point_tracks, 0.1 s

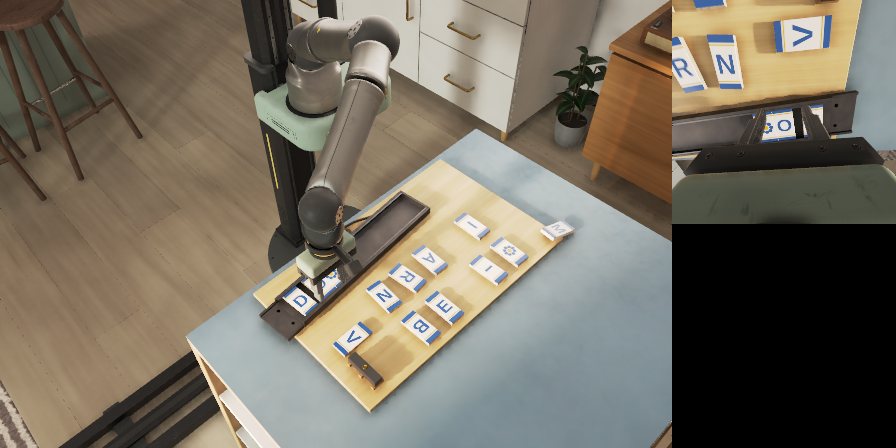R -11 123 1258, 7 66 75, -74 54 -41, 52. Base. Camera 1091, -7 -66 -75
0: (324.6, 246.4, 1.169)
1: (342.8, 274.0, 1.273)
2: (316.2, 294.9, 1.244)
base: (0.000, 0.000, 0.000)

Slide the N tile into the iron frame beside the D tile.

0: (352.4, 244.1, 1.168)
1: (368.9, 272.4, 1.271)
2: (341.7, 292.2, 1.244)
